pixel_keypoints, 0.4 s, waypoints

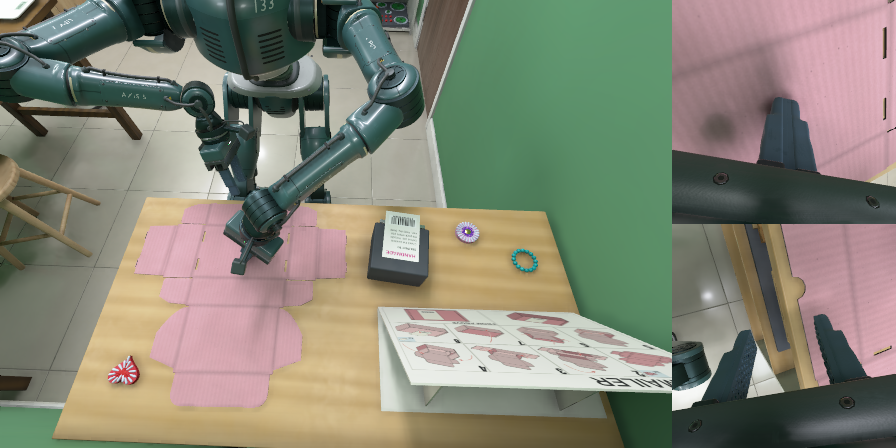R -245 -101 762, 18 74 65, -3 66 -75, 50. L -205 70 702, -39 45 80, -81 -58 -6, 0. Base. Camera 670, 1 -48 -88

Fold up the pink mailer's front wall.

R381372499405427499397450499 L424483547411514543418521543 B500500500
